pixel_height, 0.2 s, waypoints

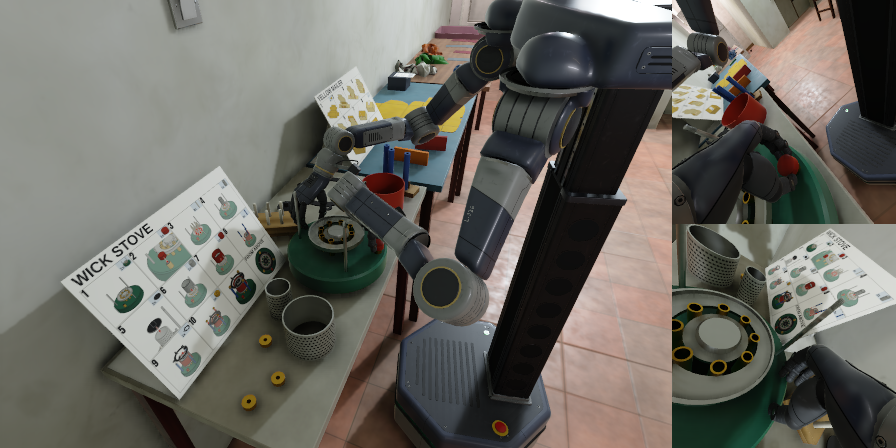R -94 630 875, -1 100 -1, -80 -2 -60, 40, tips 15 19 125, 21 74 125, 4 75 125, -12 75 122, -28 77 109. L 81 616 748, 0 100 0, -53 0 -85, 25, tips 15 -27 124, 23 -67 126, 6 -66 125, -9 -40 60, -21 -40 54. Base. Camera 700, -3 59 80, 100 4 0

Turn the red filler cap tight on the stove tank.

R312222062500500500501t500500500i500500499m500500500r500500500l500501499 L377242084500552500485t501491498i499505499m500506498r500500499l500500499
